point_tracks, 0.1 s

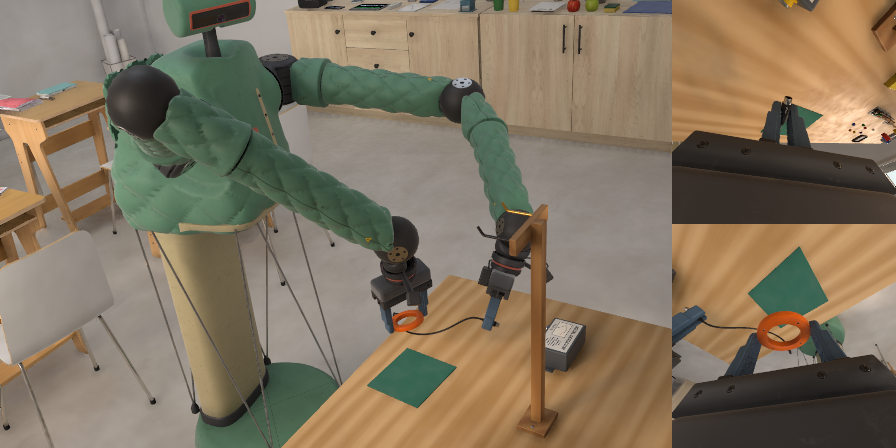R 141 189 1453, 16 77 62, -88 40 -27, 68. L 324 210 1533, -25 95 21, -28 13 -95, 10. Camera 1009, -12 -88 -46
0: (399.0, 273.7, 1.378)
1: (423.6, 307.3, 1.465)
2: (386.5, 326.4, 1.441)
10: (504.0, 269.2, 1.508)
11: (486.6, 323.7, 1.519)
12: (487.8, 320.0, 1.548)

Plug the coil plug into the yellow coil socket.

0: (402.3, 299.1, 1.410)
1: (424.9, 333.7, 1.491)
2: (388.8, 344.4, 1.482)
10: (507.4, 276.5, 1.507)
11: (497.8, 329.6, 1.539)
12: (500.1, 326.0, 1.556)
